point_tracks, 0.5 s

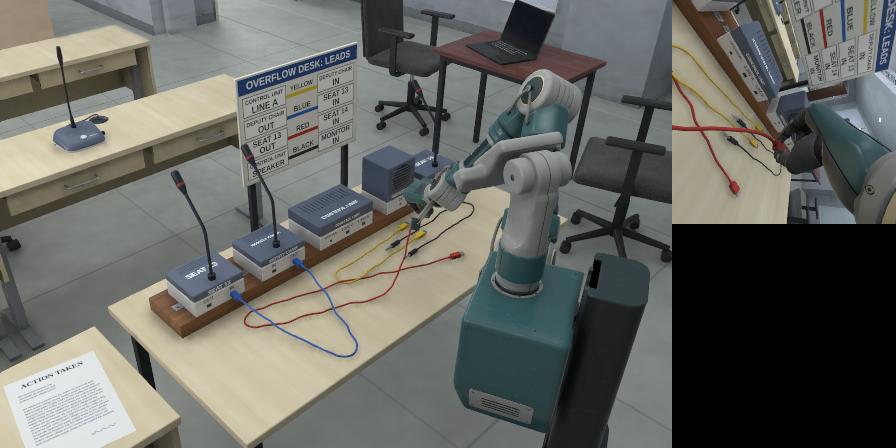R 228 -31 1765, 27 45 85, -69 -53 49, 2, tips 14 34 124, 18 58 125, 6 44 64, -10 41 57, -21 40 52. Base. Camera 1128, 0 -84 -55
0: (413.9, 188.8, 1.663)
1: (424.7, 213.3, 1.760)
2: (418.3, 208.9, 1.771)
3: (0.014, 0.034, 0.124)
4: (0.018, 0.058, 0.125)
5: (0.006, 0.044, 0.064)
6: (-0.010, 0.041, 0.057)
7: (-0.021, 0.040, 0.052)
base: (0.000, 0.000, 0.000)

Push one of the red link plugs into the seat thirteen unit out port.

0: (406.7, 200.4, 1.614)
1: (402.2, 223.1, 1.721)
2: (395.6, 219.1, 1.724)
3: (0.019, 0.057, 0.115)
4: (0.020, 0.035, 0.115)
5: (0.006, 0.045, 0.063)
6: (-0.010, 0.043, 0.056)
7: (-0.021, 0.042, 0.051)
